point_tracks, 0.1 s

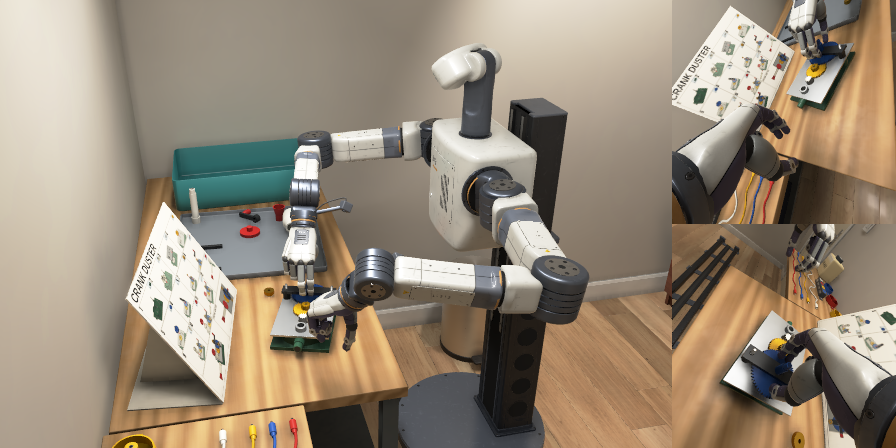R -65 146 1581, 3 91 42, -10 42 -90, 42, tips 15 16 124, 23 73 125, 6 74 125, -10 40 63, -21 39 58. L -1 227 1304, 2 89 46, 78 27 -57, 40, tips 15 -20 124, 23 -75 125, 6 -75 125, -10 -41 65, -22 -39 59. Base. Camera 926, -2 -89 -45
0: (305.5, 238.9, 1.531)
1: (309.4, 277.7, 1.609)
2: (306.0, 290.6, 1.553)
3: (0.015, 0.016, 0.124)
4: (0.023, 0.073, 0.125)
5: (0.006, 0.074, 0.125)
6: (-0.010, 0.040, 0.063)
7: (-0.021, 0.039, 0.058)
10: (333.0, 286.5, 1.249)
11: (346.3, 343.8, 1.287)
12: (322.7, 332.5, 1.321)
13: (0.015, -0.020, 0.124)
14: (0.023, -0.075, 0.125)
15: (0.006, -0.075, 0.125)
16: (-0.010, -0.041, 0.065)
17: (-0.022, -0.039, 0.059)
base: (0.000, 0.000, 0.000)

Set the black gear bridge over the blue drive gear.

0: (305.4, 233.0, 1.524)
1: (309.3, 272.4, 1.601)
2: (306.0, 284.7, 1.547)
3: (0.015, 0.020, 0.124)
5: (0.006, 0.073, 0.125)
6: (-0.010, 0.039, 0.064)
7: (-0.021, 0.039, 0.059)
10: (333.1, 286.5, 1.249)
11: (346.4, 343.8, 1.286)
12: (322.7, 332.4, 1.321)
13: (0.015, -0.019, 0.124)
17: (-0.021, -0.039, 0.059)
